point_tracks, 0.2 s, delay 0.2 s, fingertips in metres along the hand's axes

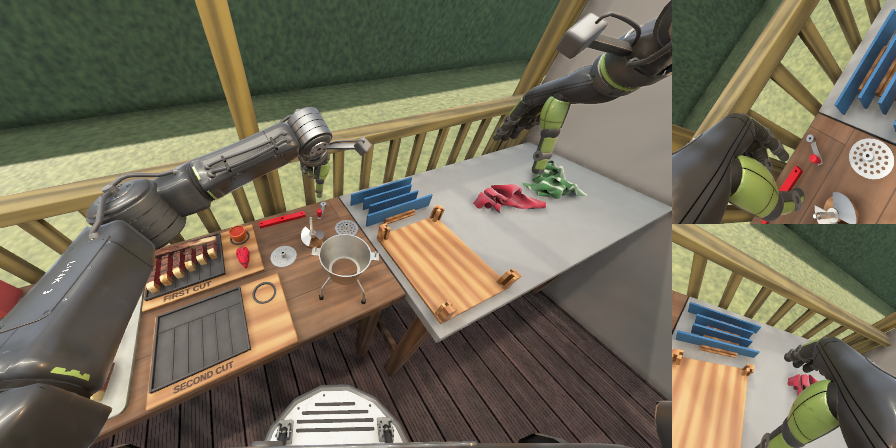R 332 -136 413, 0 69 72, -2 -72 69, 96, tips 15 -12 123, 21 106 124, 4 106 125, -13 107 122, -28 104 102. L -43 -102 617, -7 69 72, -3 72 -69, 22, tips 15 -20 125, 15 -70 126, 6 -44 74, -10 -40 66, -22 -39 59. Base. Camera 561, 0 -69 -72
0: (565.9, 70.1, 0.327)
1: (537.9, 165.3, 0.373)
2: (500.8, 133.7, 0.453)
3 thumb: (0.015, -0.012, 0.123)
4 index: (0.021, 0.106, 0.124)
5 middle: (0.004, 0.106, 0.125)
6 ring: (-0.013, 0.107, 0.122)
7 little: (-0.028, 0.104, 0.102)
10: (320.3, 143.8, 0.531)
11: (318.5, 190.1, 0.603)
12: (319.7, 180.8, 0.632)
13 thumb: (0.015, -0.020, 0.125)
14 index: (0.015, -0.070, 0.126)
15 middle: (0.006, -0.044, 0.074)
16 ring: (-0.010, -0.040, 0.066)
17 little: (-0.022, -0.039, 0.059)
base: (0.000, 0.000, 0.000)

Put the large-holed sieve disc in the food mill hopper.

0: (565.7, 70.1, 0.326)
1: (537.7, 165.3, 0.373)
2: (500.7, 133.6, 0.453)
10: (340.2, 173.1, 0.596)
11: (335.1, 209.5, 0.674)
12: (335.5, 204.0, 0.691)
13 thumb: (0.016, -0.030, 0.123)
14 index: (0.016, -0.062, 0.124)
15 middle: (0.006, -0.044, 0.073)
16 ring: (-0.010, -0.040, 0.064)
17 little: (-0.021, -0.039, 0.058)
